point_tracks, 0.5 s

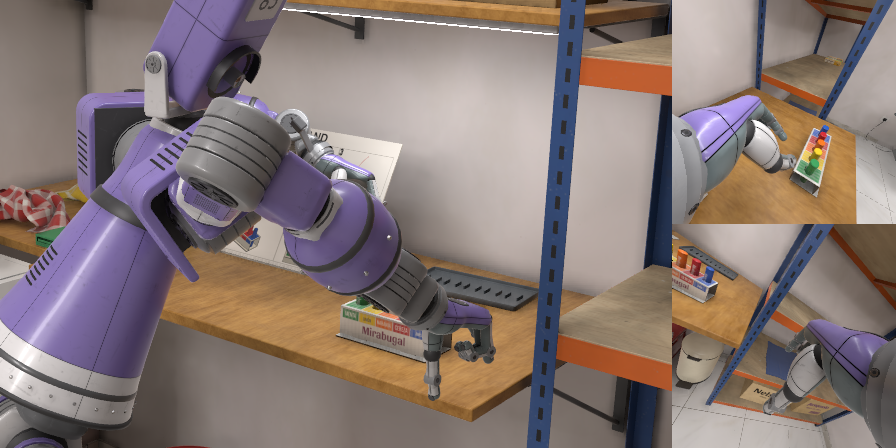R 166 196 1485, 17 90 41, 75 -38 53, 61, tips 15 -5 125, 15 98 125, 6 44 74, -10 40 66. L 38 -9 1996, 7 88 -47, -99 1 -12, 15, tips 15 -26 124, 15 -68 125, 7 -43 74, -10 -40 66. Base. Camera 1561, 2 -96 -27
0: (449.3, 292.1, 1.436)
1: (439.2, 384.9, 1.463)
2: (481.3, 357.2, 1.507)
3: (0.015, -0.005, 0.125)
4: (0.015, 0.098, 0.125)
5: (0.006, 0.044, 0.074)
6: (-0.010, 0.040, 0.066)
10: (351.5, 160.5, 2.052)
11: (346.9, 218.0, 1.994)
12: (366.2, 217.8, 1.998)
13: (0.015, -0.026, 0.124)
14: (0.015, -0.068, 0.125)
15: (0.007, -0.043, 0.074)
16: (-0.010, -0.040, 0.066)
base: (0.000, 0.000, 0.000)

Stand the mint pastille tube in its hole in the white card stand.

0: (449.1, 292.1, 1.436)
1: (438.9, 384.9, 1.463)
2: (481.1, 357.2, 1.507)
3: (0.015, -0.005, 0.124)
6: (-0.010, 0.040, 0.065)
10: (351.7, 159.7, 2.054)
11: (347.0, 217.1, 1.996)
12: (366.4, 216.9, 2.000)
14: (0.015, -0.067, 0.125)
16: (-0.010, -0.041, 0.065)
